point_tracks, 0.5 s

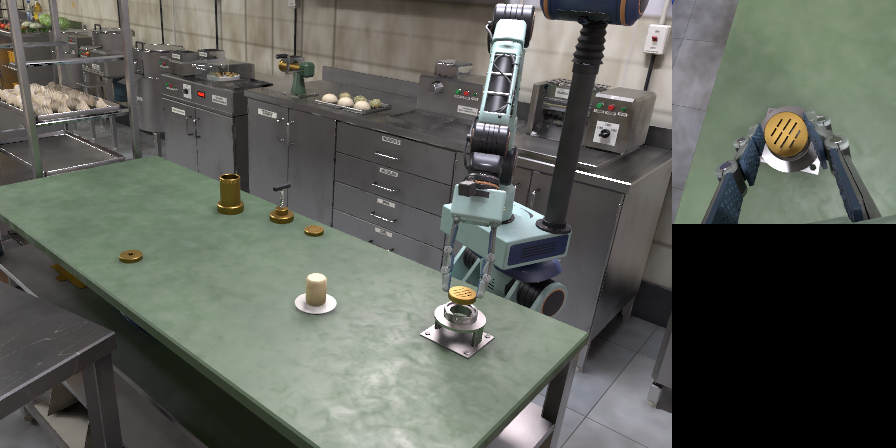R 242 113 1108, -20 97 -10, -95 -17 27, 50. Base. Camera 644, 4 -92 -39
0: (474.4, 220.8, 1.120)
1: (482.1, 286.3, 1.099)
2: (444.8, 279.2, 1.118)
base: (0.000, 0.000, 0.000)

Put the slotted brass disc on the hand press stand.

0: (474.0, 226.9, 1.127)
1: (479.2, 291.7, 1.107)
2: (447.2, 285.5, 1.123)
